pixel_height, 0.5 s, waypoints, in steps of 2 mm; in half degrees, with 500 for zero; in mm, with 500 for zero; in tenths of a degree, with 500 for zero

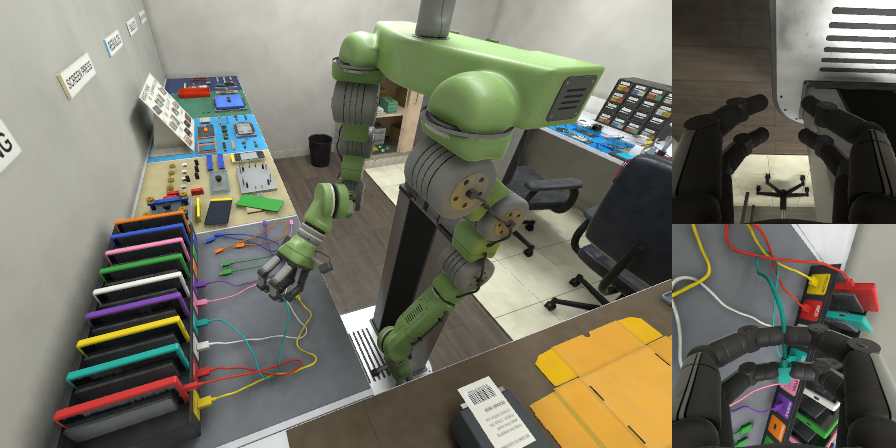R -118 553 416, -49 66 -57, -46 -75 -48, 0, tips 19 -5 129, 18 5 129, -18 11 130, -18 -11 130. L 259 1033 473, 25 96 9, -35 0 94, 30, tips 18 23 147, 18 -23 147, -18 -23 147, -18 23 147. Base. Camera 1495, 3 63 78, 100 -4 0

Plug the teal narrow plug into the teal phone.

R247324467458441524500t500515489i500476481m500474480r500527480 L399374231500500500501t500500499i500500500m500500500r500500501
